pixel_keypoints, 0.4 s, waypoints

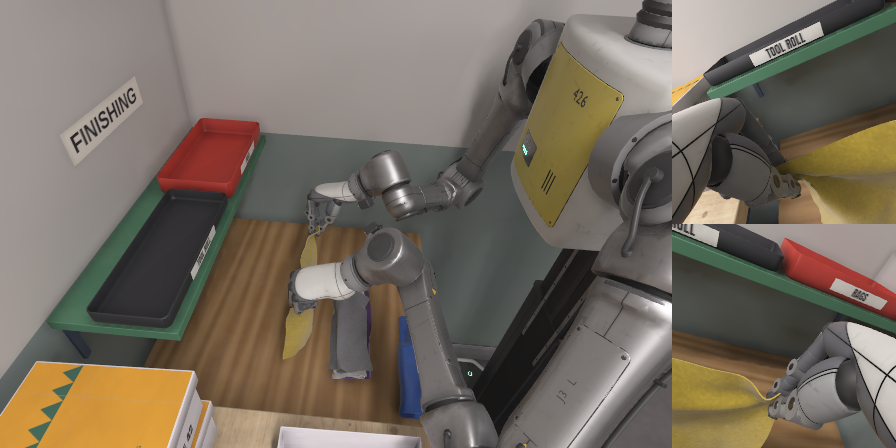R -47 12 922, -27 79 55, -88 -43 20, 0, tips 18 46 135, 25 57 136, 6 50 133, -11 51 131. L -65 155 761, -25 60 76, 96 7 26, 0, tips 17 -43 136, 18 -57 136, 7 -48 68, -11 -46 60. Base. Camera 885, 4 -75 -66

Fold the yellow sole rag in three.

R508452509498517509491511509t503521492i497486495m501499500r500500500 L500581510490623510481622510t502479492i503520492m500500500r500500500 B500500500
